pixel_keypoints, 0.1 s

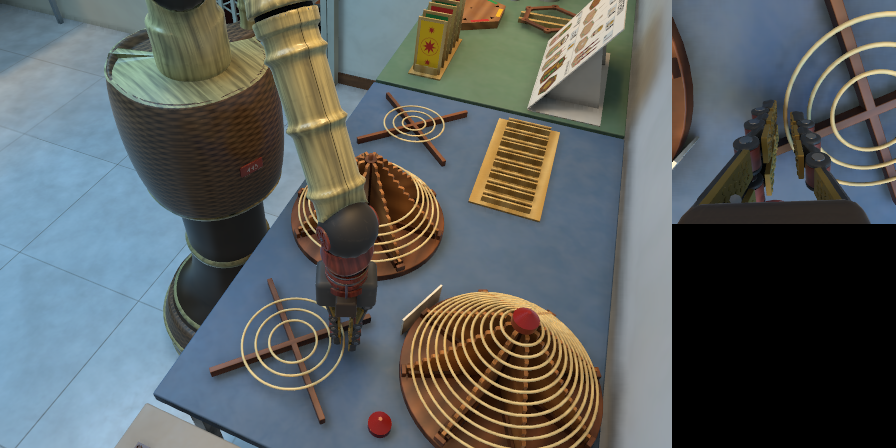R 15 194 893, 0 68 73, -100 -2 1, 13. Base. Camera 825, 0 -68 -73

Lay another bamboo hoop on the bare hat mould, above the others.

R509609506517668505498667505
